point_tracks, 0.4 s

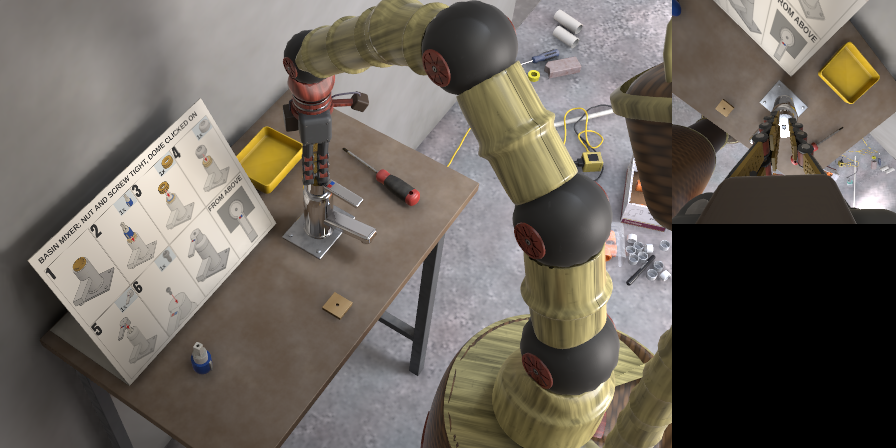R -39 -97 1685, 0 58 81, -18 -80 57, 14. Base. Camera 1493, 0 -58 -81
0: (311.6, 123.8, 1.588)
1: (314.6, 176.0, 1.675)
2: (311.5, 161.6, 1.695)
base: (0.000, 0.000, 0.000)

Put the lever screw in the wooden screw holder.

0: (313.3, 121.4, 1.591)
1: (307.5, 171.6, 1.682)
2: (321.0, 161.3, 1.696)
